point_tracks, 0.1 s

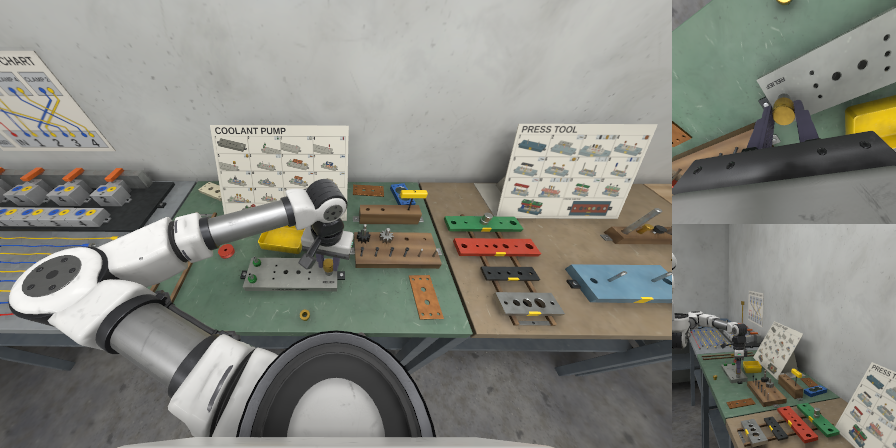R -19 105 588, 0 66 75, -97 -17 15, 28. Base. Head 0 49. Camera 576, 0 -66 -75
0: (326.4, 234.5, 0.499)
1: (336.5, 264.9, 0.585)
2: (318.7, 261.3, 0.592)
base: (0.000, 0.000, 0.000)
head: (0.001, 0.850)

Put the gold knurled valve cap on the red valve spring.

0: (326.4, 235.3, 0.501)
1: (338.0, 268.9, 0.580)
2: (317.5, 258.5, 0.601)
